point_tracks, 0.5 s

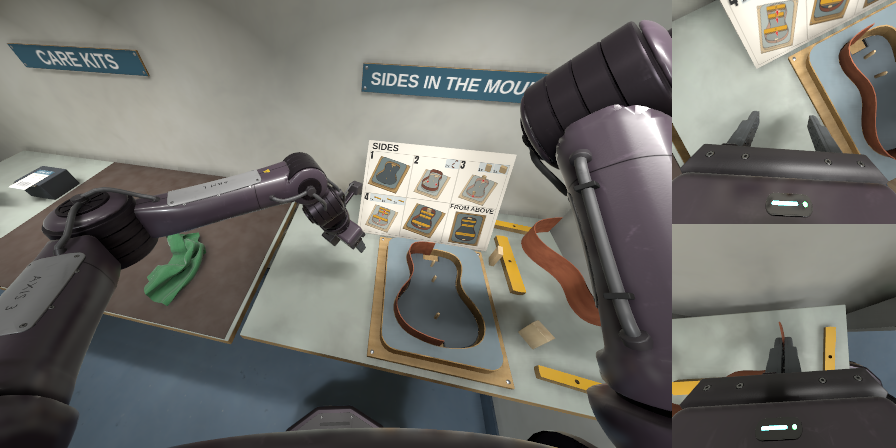R 588 189 493, 39 68 62, -20 72 -66, 2. L 39 42 653, 31 38 87, 71 52 -48, 70. Base. Camera 1453, 0 -68 -73
0: (646.0, 285.0, 0.418)
1: (618.7, 310.2, 0.500)
2: (625.0, 320.6, 0.486)
10: (335.9, 221.5, 0.549)
11: (362.0, 248.0, 0.632)
12: (337.7, 229.8, 0.675)
base: (0.000, 0.000, 0.000)

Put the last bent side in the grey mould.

0: (623.0, 278.3, 0.414)
1: (591.5, 296.9, 0.507)
2: (600.1, 306.0, 0.494)
10: (335.9, 221.4, 0.549)
11: (361.9, 248.0, 0.632)
12: (337.7, 229.8, 0.675)
